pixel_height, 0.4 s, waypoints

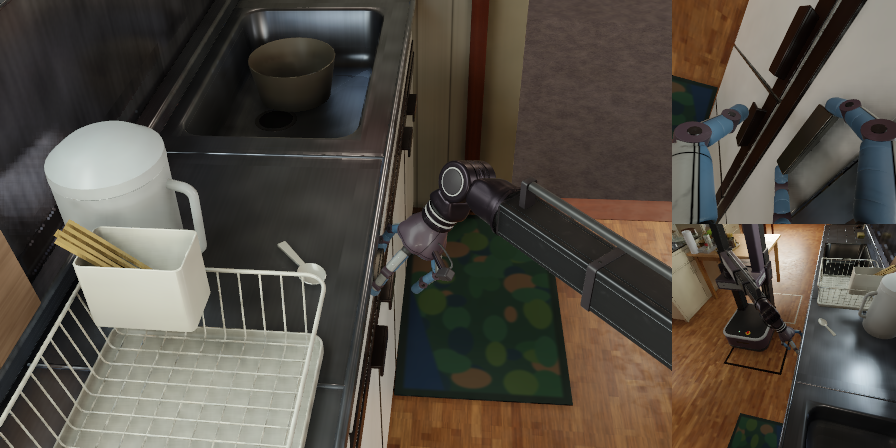R 40 955 1039, -51 86 7, -85 -51 12, 101, tips 0 -53 148, 55 27 147, -55 27 147. Camera 973, -4 62 78, 100 7 0

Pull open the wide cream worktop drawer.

R411274017500500500485t500500500i481493501m519493501
